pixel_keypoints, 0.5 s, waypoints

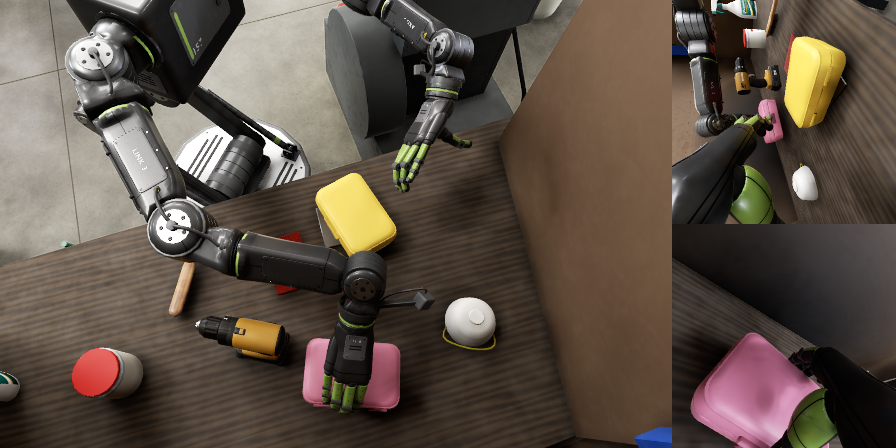R 26 263 817, -14 45 88, -6 89 -46, 96, tips 15 -15 122, 21 112 120, 4 112 124, -12 111 119, -28 104 103. L 199 -105 895, 43 81 39, 84 -52 16, 96, tips 15 36 106, 21 -129 107, 4 -130 108, -12 -131 104, -31 -124 85. Camera 937, 0 -37 -93

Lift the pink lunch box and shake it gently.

R540678486523654487531753485t496521503i500488504m500486503r501493502l500500500 L577337501622397500575442500t500500500i500500500m500500500r500500500l500498499
